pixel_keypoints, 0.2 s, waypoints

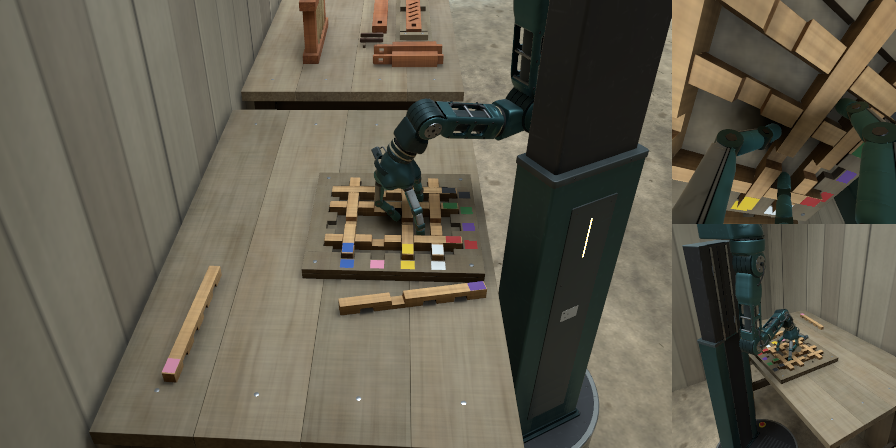R 149 -20 1478, 16 80 58, 98 -8 -16, 91, tips 0 -13 151, 65 37 153, -64 37 154. Base. Camera 890, -4 -80 -60

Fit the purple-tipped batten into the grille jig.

R559417500539488500591482500t500499501i502501499m497501499 B500500500
